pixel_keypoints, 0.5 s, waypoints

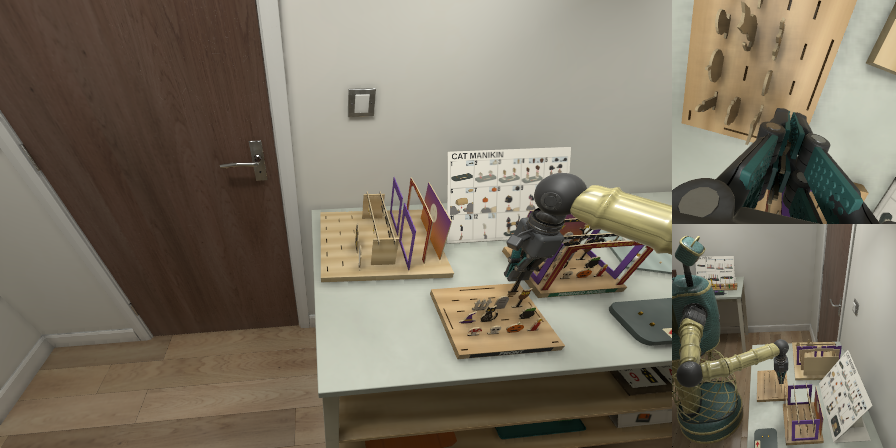R 455 122 746, 1 79 61, -9 -61 79, 2. Base. Camera 672, 0 -79 -61

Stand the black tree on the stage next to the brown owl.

R699517502681574505678569497
